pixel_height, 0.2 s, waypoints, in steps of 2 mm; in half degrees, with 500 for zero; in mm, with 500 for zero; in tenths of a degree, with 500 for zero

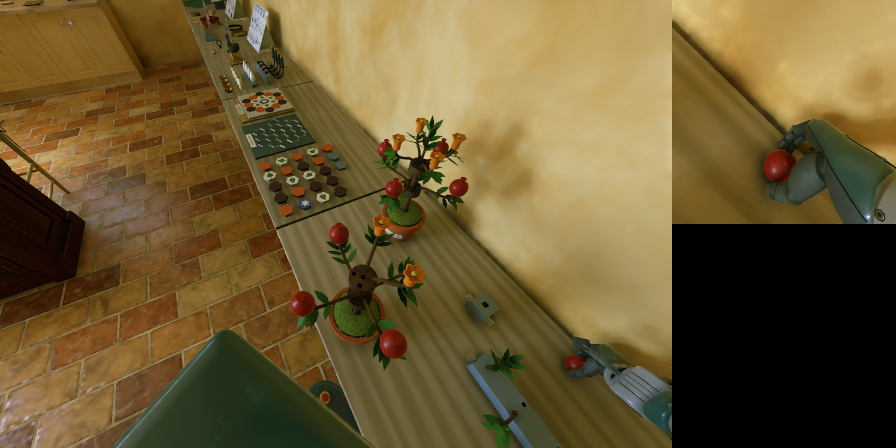R 648 748 100, 0 100 0, 80 0 60, 49, tips 15 13 125, 24 79 126, 6 74 125, -10 40 66, -22 39 59. Base. Camera 1597, 0 79 61, 100 0 0

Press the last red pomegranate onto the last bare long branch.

R579364424500499501493t500501499i500489499m500498500r500500500l500500500 B500500500
